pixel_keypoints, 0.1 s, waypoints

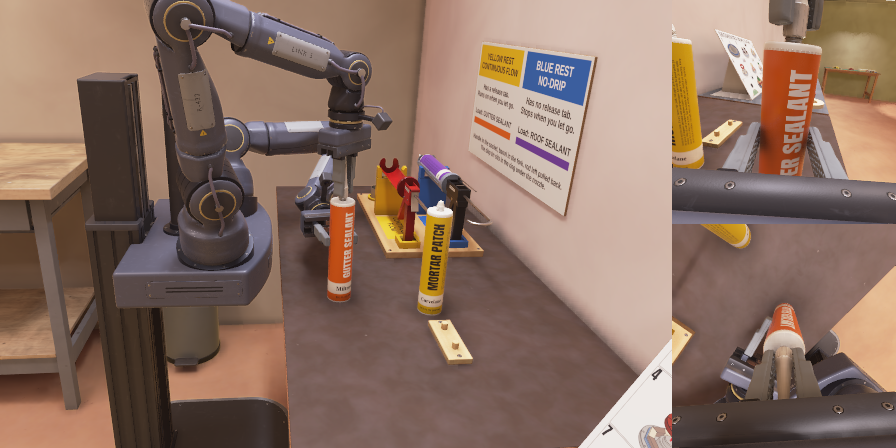R 15 -71 1072, -3 93 36, -61 27 -75, 18. L 8 30 1119, 29 35 -89, -96 7 -28, 48. Base. Camera 559, 4 -93 -36

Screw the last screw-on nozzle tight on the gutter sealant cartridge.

R509354499514445487499444514 L487491500488522501517519499 B500500500
